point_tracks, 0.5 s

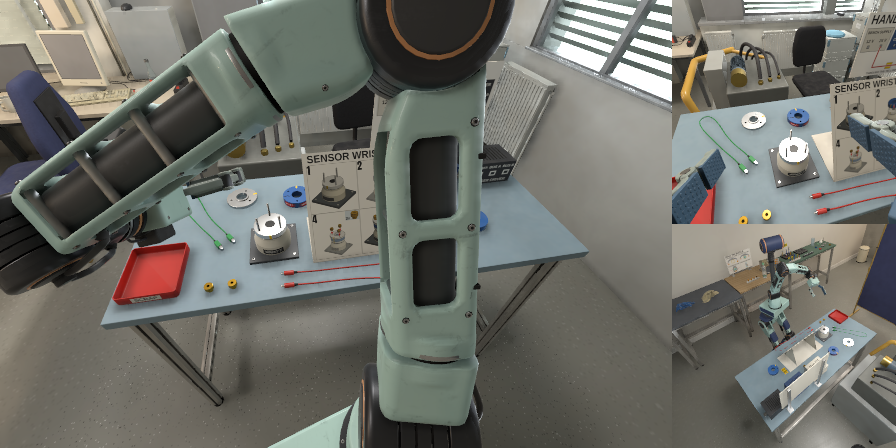R -235 -68 512, 8 -29 95, 97 -21 -14, 138. Base. Camera 667, 0 -71 -70
0: (155.0, 198.9, 0.398)
1: (160.4, 194.4, 0.523)
2: (242.1, 173.5, 0.501)
base: (0.000, 0.000, 0.000)

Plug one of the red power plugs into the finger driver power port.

0: (170.7, 196.3, 0.457)
1: (162.2, 211.8, 0.573)
2: (237.4, 180.3, 0.578)
